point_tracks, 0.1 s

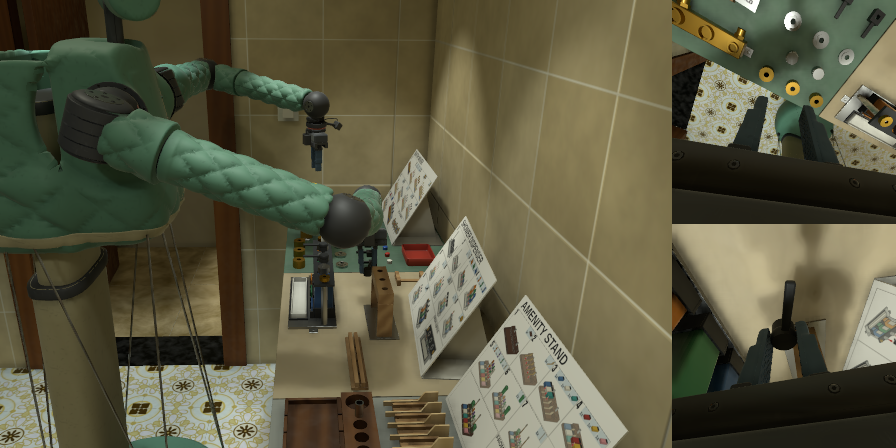R 95 136 1755, 1 99 10, 100 -2 8, 25. L -67 -199 2013, -1 93 36, 32 34 -88, 35. Base. Camera 835, 1 -94 -35
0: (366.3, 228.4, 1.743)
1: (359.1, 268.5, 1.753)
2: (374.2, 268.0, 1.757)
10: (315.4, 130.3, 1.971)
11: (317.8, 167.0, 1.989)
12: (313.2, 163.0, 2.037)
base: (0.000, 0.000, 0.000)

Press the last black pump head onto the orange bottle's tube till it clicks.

0: (356.5, 215.4, 1.734)
1: (357.8, 255.6, 1.745)
2: (363.6, 254.4, 1.754)
10: (315.5, 130.3, 1.970)
11: (317.9, 167.0, 1.989)
12: (313.2, 163.0, 2.037)
